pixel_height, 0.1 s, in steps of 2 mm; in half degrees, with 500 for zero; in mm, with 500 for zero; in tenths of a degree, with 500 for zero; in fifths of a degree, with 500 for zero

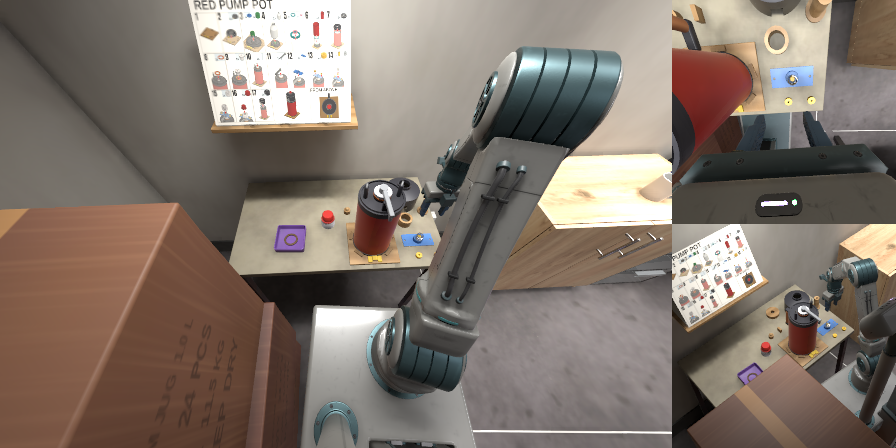R 322 586 470, -1 100 -1, 100 1 7, 54. Base. Head 2 54. Camera 1512, 0 81 58, 100 0 0

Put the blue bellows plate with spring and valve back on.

R428218436501501499500 B500500500
